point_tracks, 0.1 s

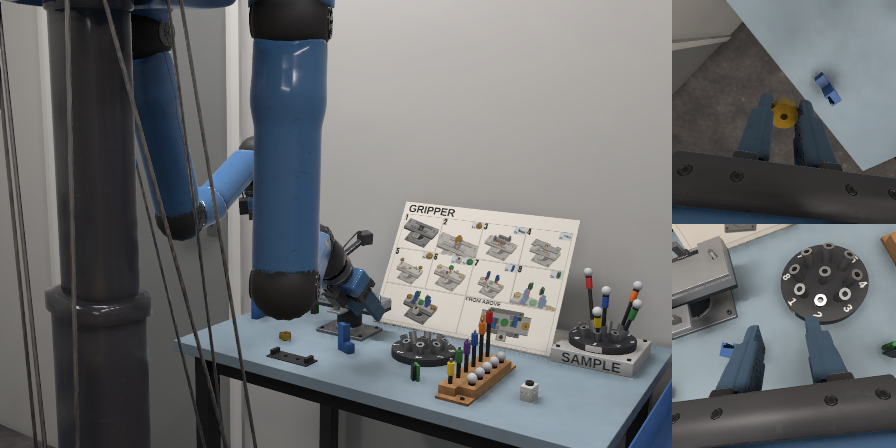R 64 170 1525, 48 61 64, 73 14 -67, 41. L -180 47 1846, 3 96 28, 11 27 -96, 24. Base. Camera 549, 1 -98 -18
0: (338.7, 274.4, 1.448)
1: (355.9, 305.4, 1.545)
2: (379.0, 311.8, 1.504)
10: (257.0, 194.2, 1.813)
11: (260.3, 245.5, 1.825)
12: (259.9, 240.1, 1.867)
base: (0.000, 0.000, 0.000)

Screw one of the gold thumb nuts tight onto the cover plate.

0: (339.0, 274.5, 1.448)
1: (356.2, 305.5, 1.545)
2: (379.3, 311.9, 1.504)
10: (275.6, 196.3, 1.775)
11: (280.8, 247.7, 1.794)
12: (278.4, 243.5, 1.825)
